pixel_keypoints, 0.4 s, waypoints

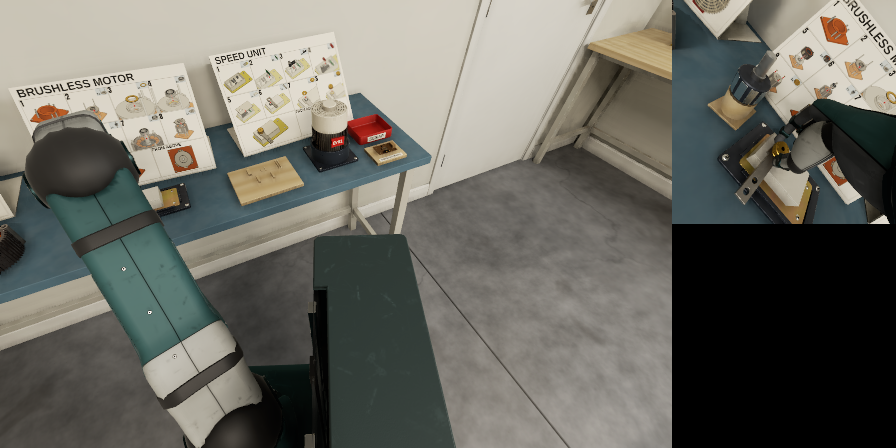R -558 -74 846, -1 66 75, -61 -60 52, 6, tips 7 31 124, 21 60 125, 7 45 69. Base. Head -92 48. Camera 641, 0 -67 -74

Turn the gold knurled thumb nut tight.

R263399501288458503286452498t509508497i496495497m500500500 B500500499 E501500
